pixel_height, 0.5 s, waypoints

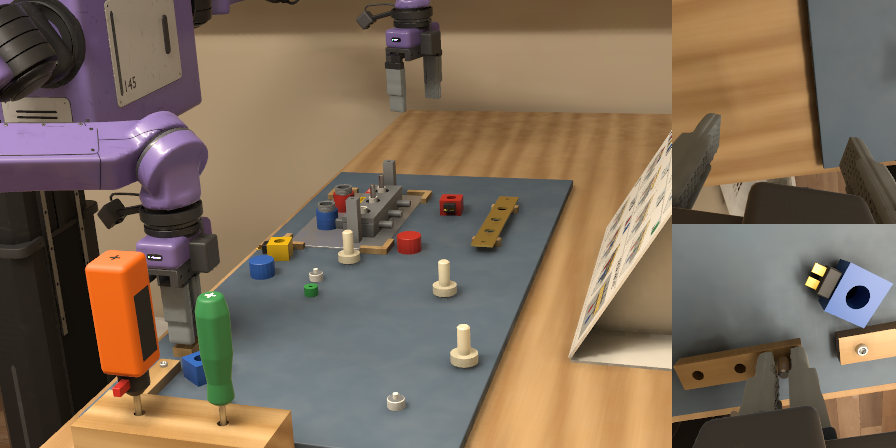R -208 516 1123, 0 100 0, -32 0 -95, 12. L 108 421 1796, 0 100 0, -62 0 -78, 94. Base. Camera 558, -2 34 94, 100 7 0

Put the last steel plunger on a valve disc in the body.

R184311063500500499488 L415097136500500500500 B500500499
